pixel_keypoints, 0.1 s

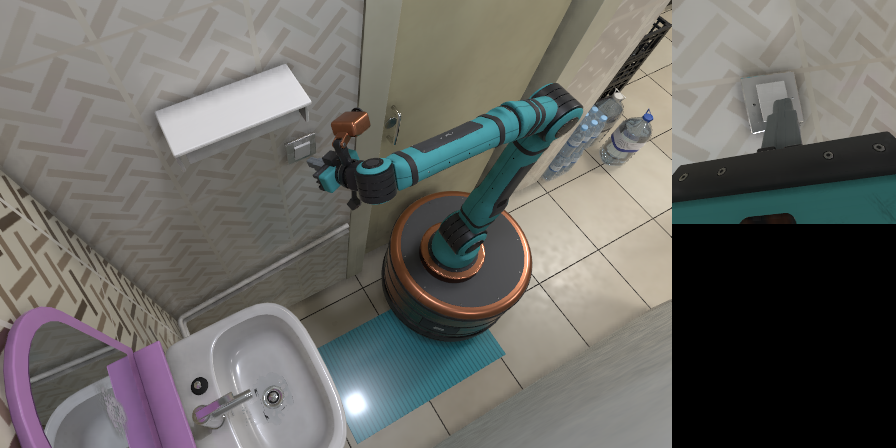R -59 -155 1114, -65 -28 70, -66 66 -35, 0. Camera 2103, 0 -47 -88

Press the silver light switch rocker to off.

R505422497477404497471411497
